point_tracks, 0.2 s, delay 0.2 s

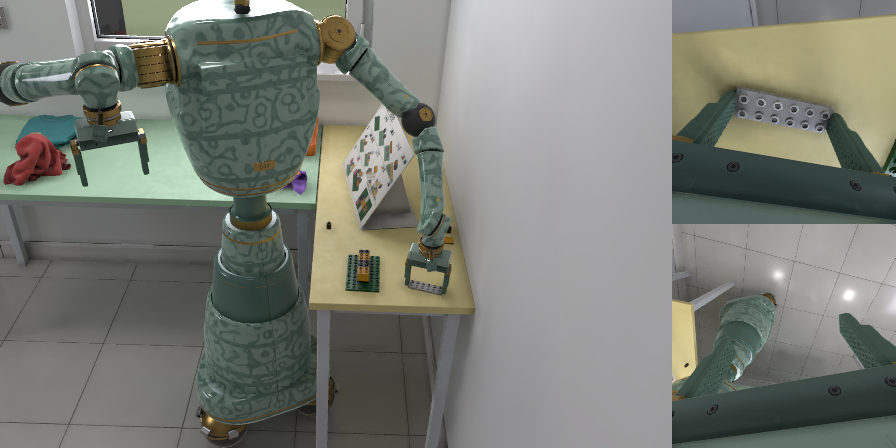R -449 -103 1373, -2 83 56, -91 22 -35, 110. L 254 171 1908, -3 82 58, -95 -20 25, 95. Base. Camera 1233, 2 -82 -57
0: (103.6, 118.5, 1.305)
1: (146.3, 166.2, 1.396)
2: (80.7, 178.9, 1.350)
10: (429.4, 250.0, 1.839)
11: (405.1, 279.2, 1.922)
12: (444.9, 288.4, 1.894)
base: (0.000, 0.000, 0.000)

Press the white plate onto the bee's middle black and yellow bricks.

0: (103.6, 118.5, 1.305)
1: (146.3, 166.1, 1.396)
2: (80.7, 178.9, 1.350)
10: (429.3, 247.2, 1.835)
11: (406.6, 277.1, 1.917)
12: (443.2, 285.3, 1.891)
